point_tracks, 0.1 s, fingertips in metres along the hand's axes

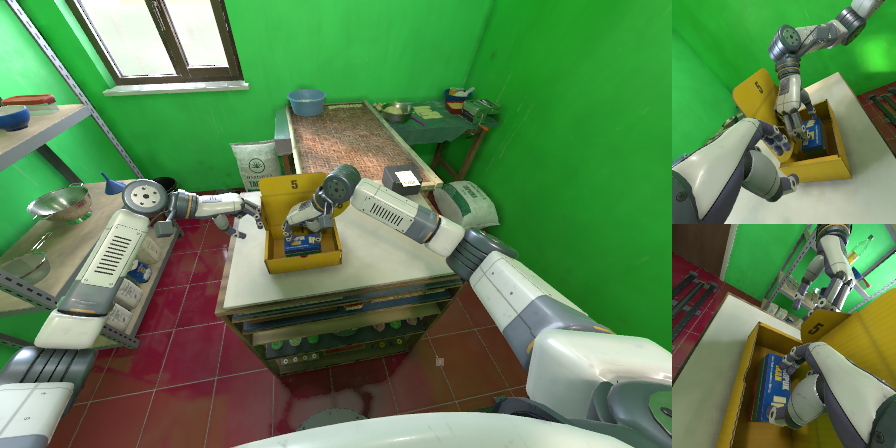R -91 42 644, 0 69 72, -99 -12 11, 56, tips 15 11 125, 24 82 125, 7 82 125, -10 40 66, -21 39 60. L -229 13 597, 34 60 73, -80 59 -10, 35, tips 15 -21 124, 24 -71 125, 6 -72 125, -10 -40 66, -21 -39 60. Base. Head -9 46. Camera 573, 0 -70 -72
0: (298.4, 206.7, 0.557)
1: (316.2, 239.4, 0.640)
2: (290.5, 236.1, 0.648)
3 thumb: (0.015, 0.011, 0.125)
4 index: (0.024, 0.082, 0.125)
5 middle: (0.007, 0.082, 0.125)
6 ring: (-0.010, 0.040, 0.066)
7 little: (-0.021, 0.039, 0.060)
10: (216.6, 197.4, 0.510)
11: (240.4, 234.0, 0.595)
12: (257.9, 221.8, 0.600)
13 thumb: (0.015, -0.021, 0.124)
14 index: (0.024, -0.071, 0.125)
15 middle: (0.006, -0.072, 0.125)
16 ring: (-0.010, -0.040, 0.066)
17 little: (-0.021, -0.039, 0.060)
base: (0.000, 0.000, 0.000)
head: (-0.149, 0.801)

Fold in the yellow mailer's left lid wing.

0: (299.5, 208.6, 0.563)
1: (316.8, 241.0, 0.645)
2: (291.5, 237.7, 0.654)
3 thumb: (0.016, 0.012, 0.125)
7 little: (-0.022, 0.039, 0.060)
10: (228.8, 197.6, 0.511)
11: (251.0, 233.5, 0.598)
12: (268.9, 222.3, 0.600)
14 index: (0.024, -0.072, 0.126)
15 middle: (0.006, -0.073, 0.125)
16 ring: (-0.010, -0.040, 0.065)
head: (-0.146, 0.801)
